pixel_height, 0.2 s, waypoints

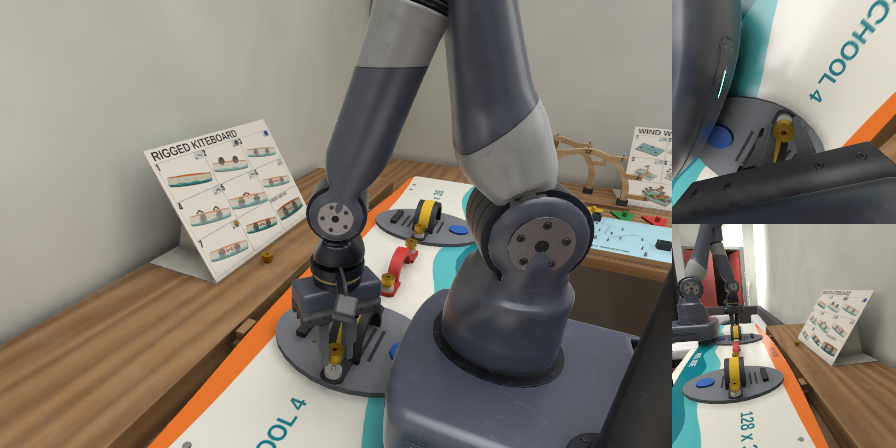R 9 405 449, 1 100 0, -92 0 -39, 26. Base. Camera 477, 1 42 91, 100 -3 0

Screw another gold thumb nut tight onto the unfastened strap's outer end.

R333350067500500500474 B500500500
